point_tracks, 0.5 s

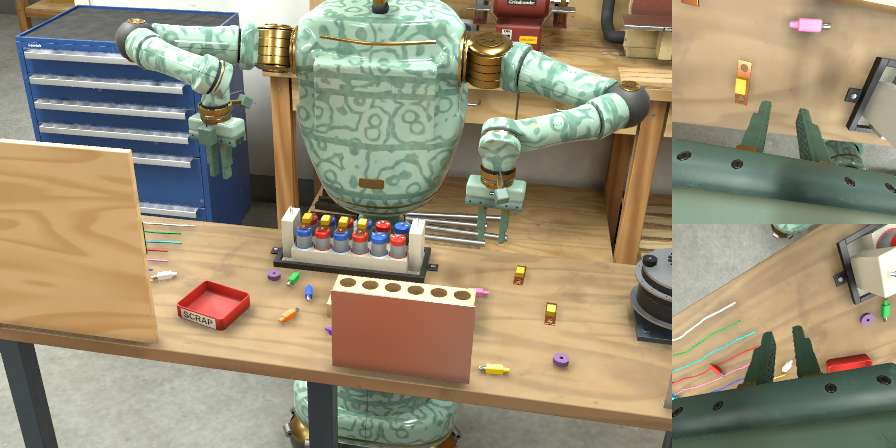R -245 -112 1735, 1 87 49, 89 21 -40, 21. L 316 23 1656, 1 87 49, -95 -14 26, 30. Base. Camera 917, -1 -87 -49
0: (215.0, 117.4, 1.676)
1: (211.8, 168.4, 1.743)
2: (227.9, 171.9, 1.726)
10: (495.7, 181.2, 1.597)
11: (478.2, 232.4, 1.662)
12: (502.9, 235.9, 1.649)
base: (0.000, 0.000, 0.000)

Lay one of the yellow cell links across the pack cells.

0: (215.1, 117.4, 1.676)
1: (211.8, 168.3, 1.743)
2: (227.8, 172.0, 1.726)
10: (527.7, 199.7, 1.603)
11: (509.2, 250.2, 1.669)
12: (534.0, 254.0, 1.655)
